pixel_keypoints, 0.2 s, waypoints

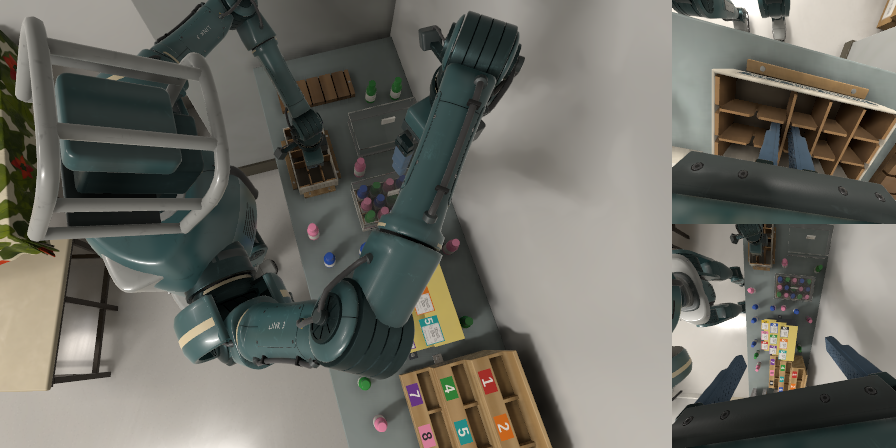R 142 -115 630, 0 28 96, 84 -52 16, 110. L -68 -182 1241, 1 27 96, -26 -93 26, 13. Base. Camera 1973, 0 -28 -96

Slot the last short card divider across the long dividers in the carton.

R618315499560415500631350499 L473373491 B500500500
